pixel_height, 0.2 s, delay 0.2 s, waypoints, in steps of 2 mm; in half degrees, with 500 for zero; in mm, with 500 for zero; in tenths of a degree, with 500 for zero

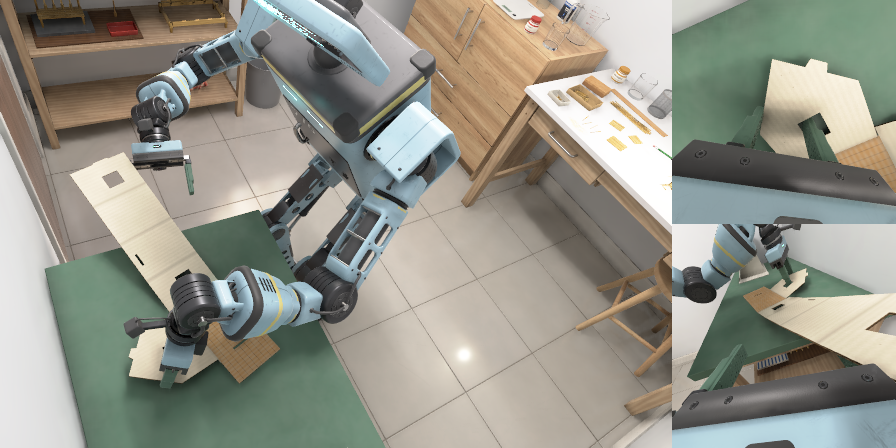R -212 889 716, 32 29 -90, -94 0 -33, 110. L -119 927 322, -20 96 -21, -3 21 98, 54. Base. Camera 1759, 17 78 60, 98 -22 0

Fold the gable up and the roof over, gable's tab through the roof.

R176190448500501500500 L171361421488504512489 B500500500
